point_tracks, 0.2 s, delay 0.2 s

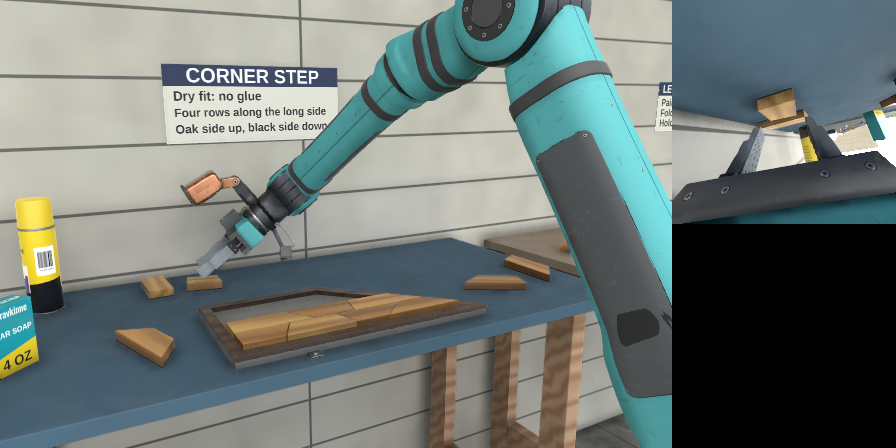R -250 79 1031, -75 65 -7, 26 19 -95, 58. Camera 325, -1 -98 -20
0: (251.6, 223.2, 1.039)
1: (202.8, 259.2, 1.067)
2: (203.9, 270.1, 0.994)

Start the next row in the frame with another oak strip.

0: (251.8, 224.7, 1.041)
1: (202.9, 260.6, 1.069)
2: (204.1, 271.5, 0.995)
